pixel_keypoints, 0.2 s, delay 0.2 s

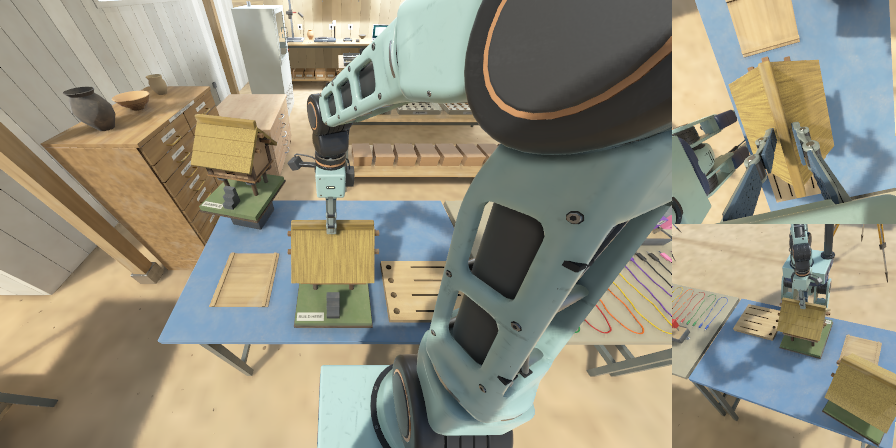R -12 -6 602, -1 68 73, -1 -73 68, 29. Base. Head 0 47. Camera 721, 0 -69 -73

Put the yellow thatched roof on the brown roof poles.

R494412419495493404495457457 B500500500
